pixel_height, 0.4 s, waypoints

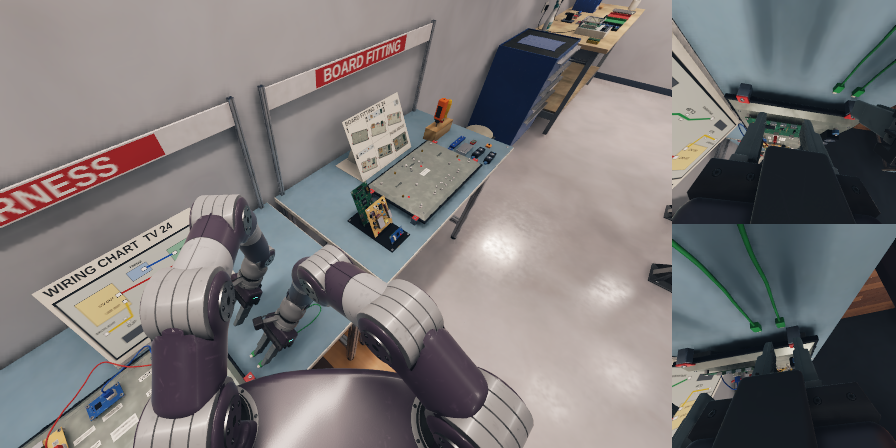R -209 849 233, -52 71 -48, 68 0 -73, 27. L -303 798 334, -44 79 -42, 69 0 -72, 49. Base. Camera 906, 0 76 65, 100 0 0

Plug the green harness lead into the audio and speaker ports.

R262360019501499500500 L233313107 B500500500
